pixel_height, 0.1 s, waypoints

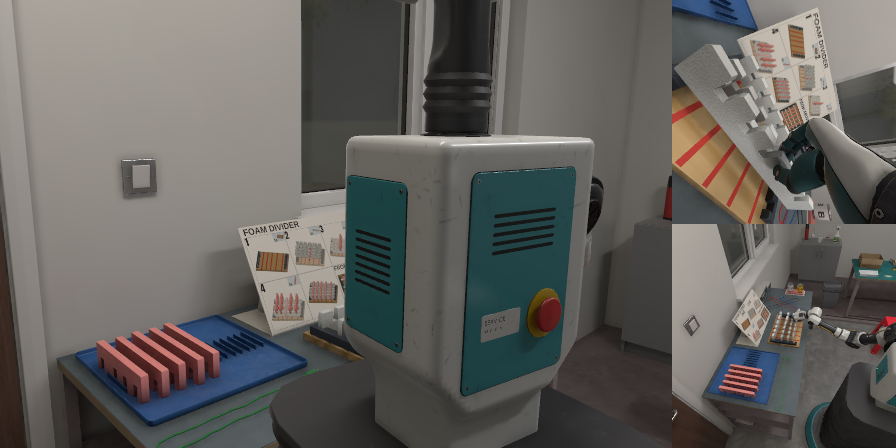R 201 441 1307, 22 85 48, -75 -17 64, 9, tips 15 35 124, 21 58 125, 5 59 125, -10 40 67, -21 39 59. Base. Camera 568, 0 19 98, 100 -1 0

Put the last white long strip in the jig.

R417304106499500501491t501507498i499496499m500497499r500500500l500500500 B500500499
